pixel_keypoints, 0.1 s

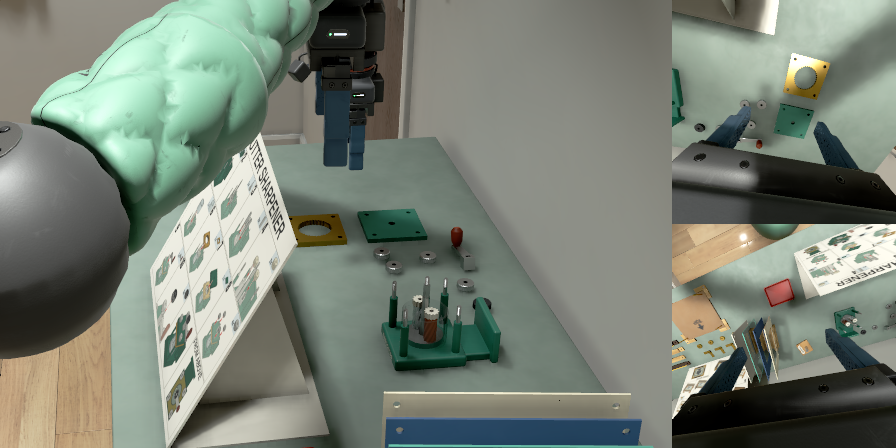R -5 -91 1037, -2 89 46, -7 -46 88, 110. L 21 -114 1682, -2 88 47, -16 -47 87, 89. Camera 845, 2 -89 -46

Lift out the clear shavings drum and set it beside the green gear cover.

R497165500 L540281476531374476544418477
